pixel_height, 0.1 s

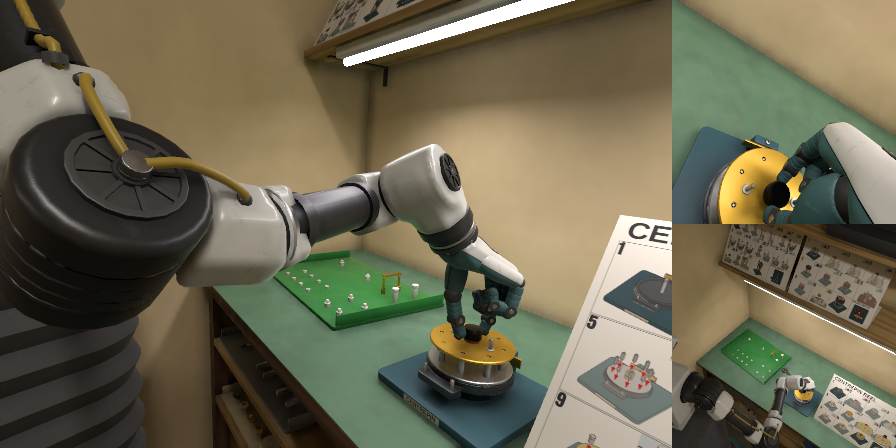R 193 225 473, 0 100 0, 95 0 32, 13, tips 15 28 125, 15 66 126, 7 45 70, -10 42 62, -21 41 55. Base. Camera 323, 1 19 98, 100 -4 0

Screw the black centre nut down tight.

R472326098500500500503t496498499i505501499m500500499r500500500l500500500 B500500500
